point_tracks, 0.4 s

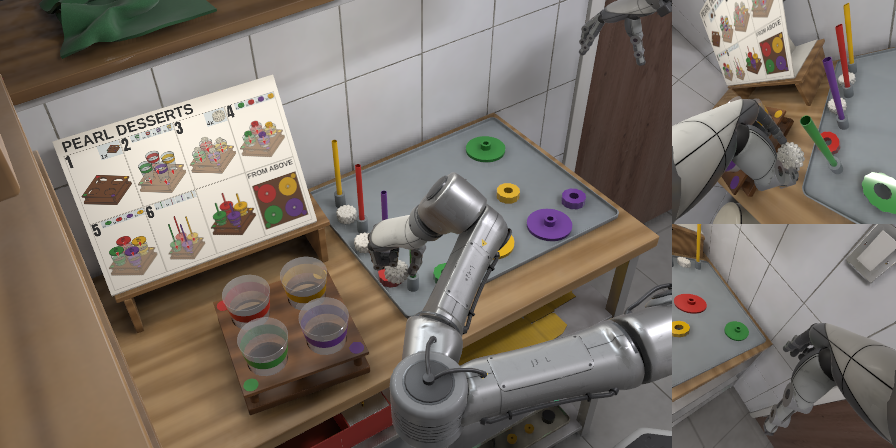R 601 -369 1598, 8 73 68, -80 -36 48, 104, tips 9 -10 133, 25 112 135, 6 113 135, -11 113 131. L 110 77 1366, 10 68 72, 96 14 -26, 27, tips 13 -19 134, 16 -77 135, 7 -48 74, -11 -44 66. Base. Camera 1112, -8 -73 -68
0: (621.1, 1.8, 1.517)
1: (639.4, 60.6, 1.568)
2: (583.6, 46.5, 1.628)
3: (0.009, -0.010, 0.133)
4: (0.025, 0.112, 0.135)
5: (0.006, 0.113, 0.135)
6: (-0.011, 0.113, 0.131)
10: (391.4, 220.3, 1.279)
11: (406.7, 266.4, 1.360)
12: (381.9, 262.5, 1.372)
13: (0.013, -0.019, 0.134)
14: (0.016, -0.077, 0.135)
15: (0.007, -0.048, 0.074)
16: (-0.011, -0.044, 0.066)
base: (0.000, 0.000, 0.000)

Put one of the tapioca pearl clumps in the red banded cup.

0: (621.1, 1.9, 1.517)
1: (639.4, 60.7, 1.568)
2: (583.6, 46.6, 1.628)
10: (337.5, 212.6, 1.237)
11: (352.2, 260.0, 1.319)
12: (335.4, 257.4, 1.328)
13: (0.013, -0.023, 0.133)
14: (0.016, -0.073, 0.135)
15: (0.007, -0.047, 0.074)
